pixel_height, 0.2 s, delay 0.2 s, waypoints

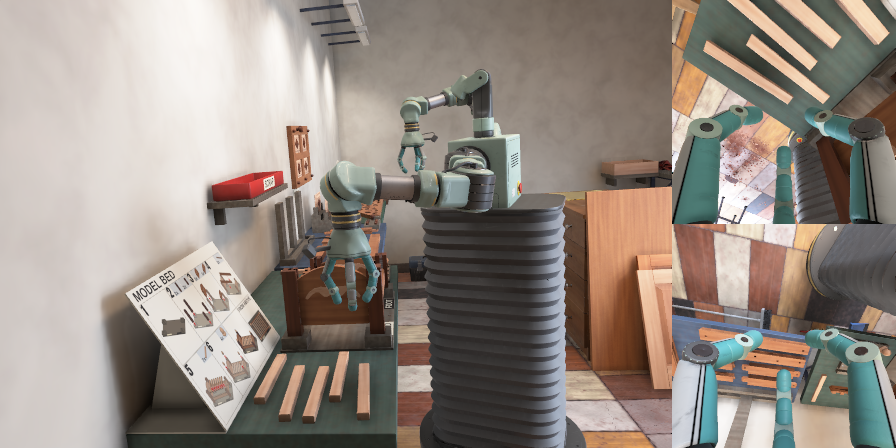R 302 165 2078, 0 100 0, -45 0 -89, 52, tips 0 -34 147, 29 17 147, -30 17 147. L 6 338 1021, 0 100 -4, -87 2 50, 52, tips 0 34 147, 29 -17 147, -29 -17 146. Base. Camera 506, -1 17 98, 100 8 0

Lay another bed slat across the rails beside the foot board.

R413168341500500500501t500500500i500500500m500500500 L360348088504452501499t500500500i500500500m500500500 B500500500
